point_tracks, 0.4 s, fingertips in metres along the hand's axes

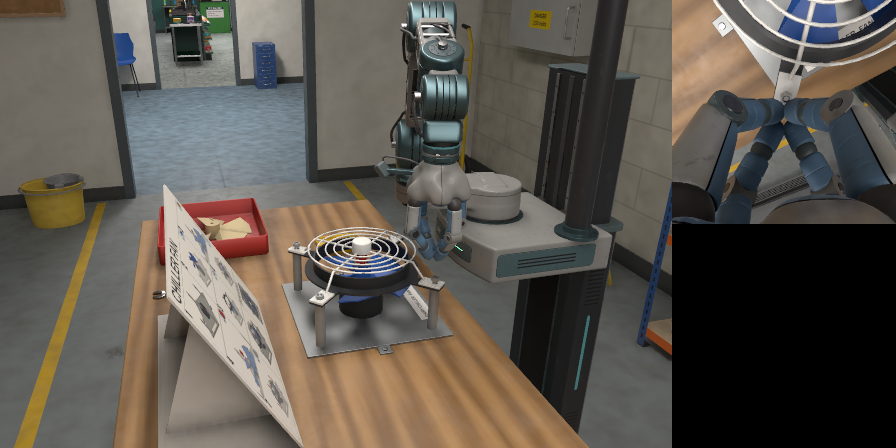R 171 42 1023, 1 92 38, 89 -18 41, 6, tips 0 -12 157, 13 0 158, 0 13 158, -13 0 158. Base. Camera 597, -1 -92 -38
0: (437.6, 181.7, 0.977)
1: (427.5, 249.0, 1.017)
2: (439.8, 246.0, 1.028)
3 thumb: (0.000, -0.012, 0.157)
4 index: (0.013, 0.000, 0.158)
5 middle: (0.000, 0.013, 0.158)
6 ring: (-0.013, 0.000, 0.158)
base: (0.000, 0.000, 0.000)

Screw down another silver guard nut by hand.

0: (439.8, 194.0, 0.986)
1: (433.5, 261.3, 1.022)
2: (437.7, 255.8, 1.042)
4 index: (0.012, 0.000, 0.157)
5 middle: (0.000, 0.011, 0.158)
6 ring: (-0.011, 0.000, 0.157)
